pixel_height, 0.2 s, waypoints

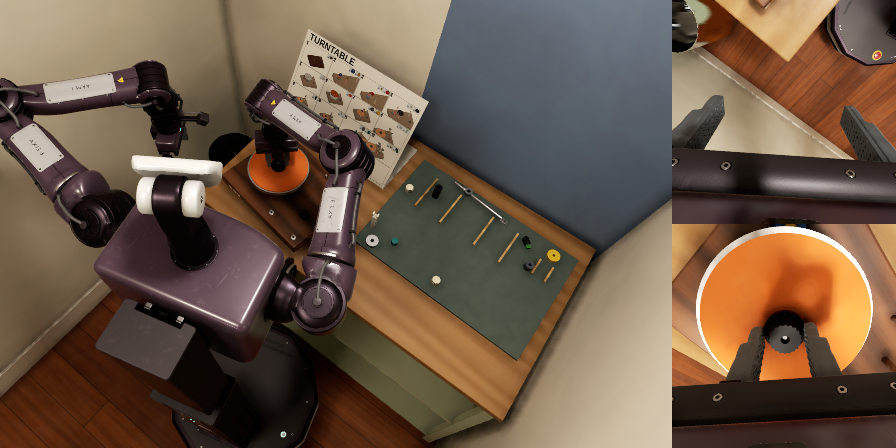R -94 1176 818, 0 100 1, 99 0 12, 37. L -347 1105 780, 0 100 0, -4 0 -100, 110. Base. Camera 1293, 5 88 47, 100 -6 0

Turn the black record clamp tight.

R277160118500398500500 L178153188 B500500499
